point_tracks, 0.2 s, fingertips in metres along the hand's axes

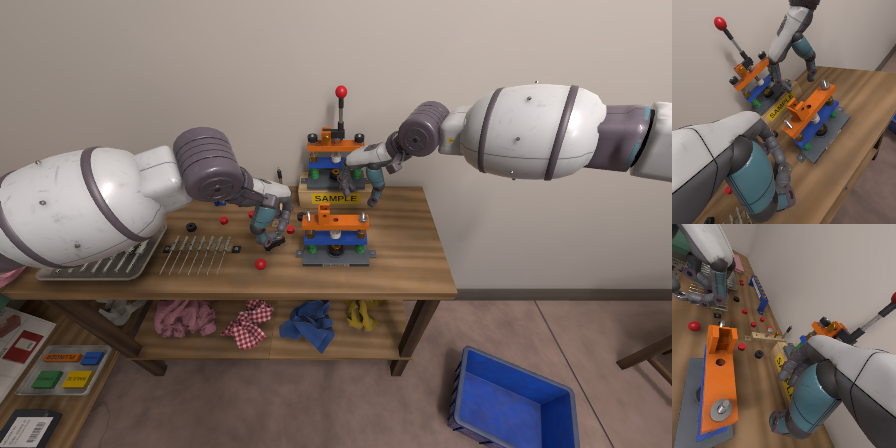R 65 -79 752, -2 68 74, -77 -48 42, 52, tips 21 22 153, 33 94 154, 9 95 155. L -135 24 636, -4 77 63, -35 58 -74, 5, tips 24 -39 133, 27 -74 135, 9 -55 81. Base. Head 0 46. Camera 619, 0 -70 -72
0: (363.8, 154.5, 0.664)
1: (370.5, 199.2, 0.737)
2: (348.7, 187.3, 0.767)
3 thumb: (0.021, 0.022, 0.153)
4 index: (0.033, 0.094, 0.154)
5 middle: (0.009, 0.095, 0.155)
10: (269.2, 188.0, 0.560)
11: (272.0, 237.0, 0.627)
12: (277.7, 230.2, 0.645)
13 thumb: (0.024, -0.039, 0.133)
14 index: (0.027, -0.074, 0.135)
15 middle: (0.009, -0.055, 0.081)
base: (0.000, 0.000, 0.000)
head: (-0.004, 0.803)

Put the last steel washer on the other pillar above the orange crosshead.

0: (363.9, 154.6, 0.664)
1: (370.6, 199.2, 0.738)
2: (348.8, 187.3, 0.768)
3 thumb: (0.022, 0.022, 0.153)
10: (283.7, 171.4, 0.565)
11: (285.0, 221.6, 0.632)
12: (289.2, 216.7, 0.647)
13 thumb: (0.024, -0.042, 0.132)
14 index: (0.028, -0.070, 0.134)
